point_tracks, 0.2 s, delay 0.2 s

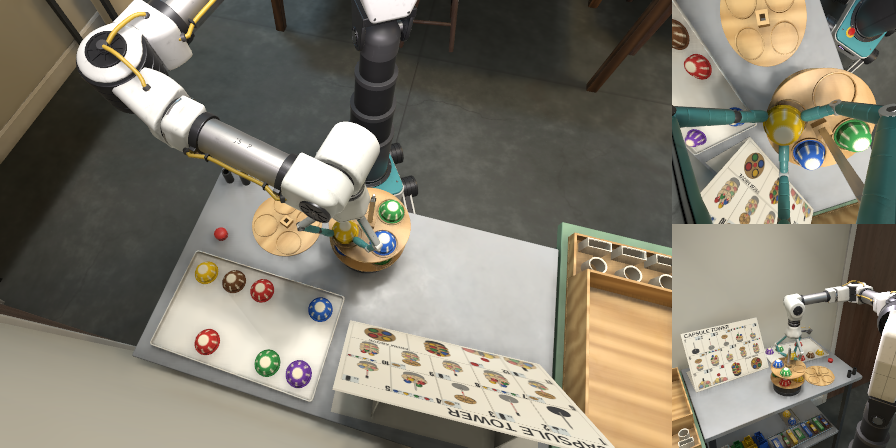R 20 23 806, 1 41 91, 97 -23 9, 49, tips 0 -30 169, 27 16 170, -27 15 170. Base. Camera 879, -1 -41 -91
0: (344.8, 208.5, 0.696)
1: (328.6, 237.4, 0.802)
2: (359.6, 229.8, 0.809)
3: (0.000, -0.030, 0.169)
4: (0.027, 0.016, 0.170)
5: (-0.027, 0.015, 0.170)
base: (0.000, 0.000, 0.000)

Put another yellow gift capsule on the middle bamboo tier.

0: (344.1, 209.0, 0.697)
1: (331.4, 236.9, 0.804)
2: (355.6, 231.0, 0.809)
3: (0.000, -0.024, 0.168)
4: (0.015, 0.010, 0.165)
5: (-0.016, 0.010, 0.165)
